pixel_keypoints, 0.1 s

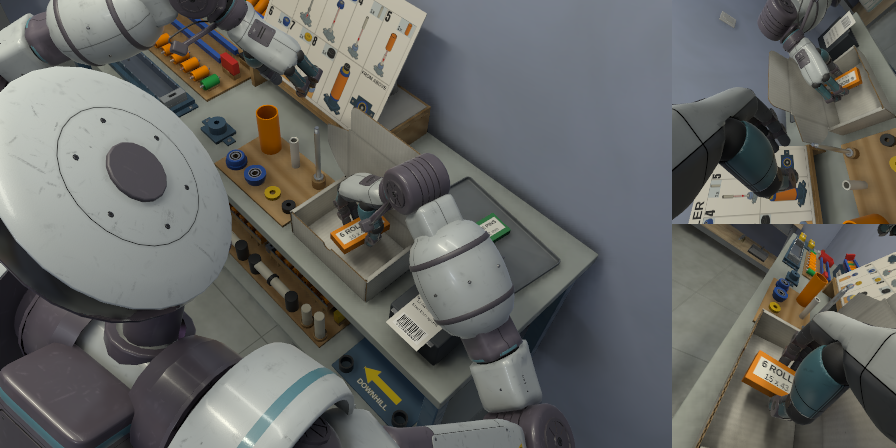R 47 7 1212, 1 61 79, -57 -64 51, 45, tips 21 25 153, 30 90 154, 6 91 154. L -90 -270 1165, 20 26 95, -89 -35 28, 36, tips 21 -30 153, 30 -86 154, 6 -86 154. Base. Camera 1895, 0 -61 -79

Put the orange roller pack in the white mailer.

R524459522530529523515504517t501509499i500494499m500497500 L433237500439280501466294499t500500500i500500500m500501500 B500500500
